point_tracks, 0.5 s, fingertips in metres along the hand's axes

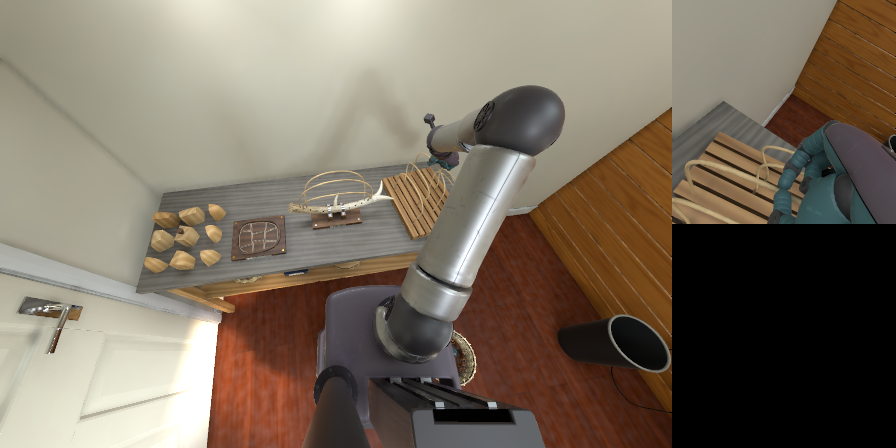R 384 -232 870, -11 27 96, 95 -25 18, 0, tips 18 36 106, 19 51 108, 7 44 68, -10 41 60, -21 40 55. Base. Head 0 60. Camera 865, 0 -50 -87
0: (452.8, 144.7, 0.755)
1: (431.6, 163.9, 0.868)
2: (436.1, 162.8, 0.871)
3 thumb: (0.018, 0.036, 0.106)
4 index: (0.019, 0.051, 0.108)
5 middle: (0.007, 0.044, 0.068)
6 ring: (-0.010, 0.041, 0.060)
7 little: (-0.021, 0.040, 0.055)
base: (0.000, 0.000, 0.000)
head: (0.001, 1.048)

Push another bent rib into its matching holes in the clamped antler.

0: (490.6, 153.1, 0.651)
1: (460.5, 172.0, 0.765)
2: (464.9, 169.6, 0.769)
3 thumb: (0.018, 0.038, 0.106)
4 index: (0.019, 0.048, 0.107)
5 middle: (0.007, 0.044, 0.069)
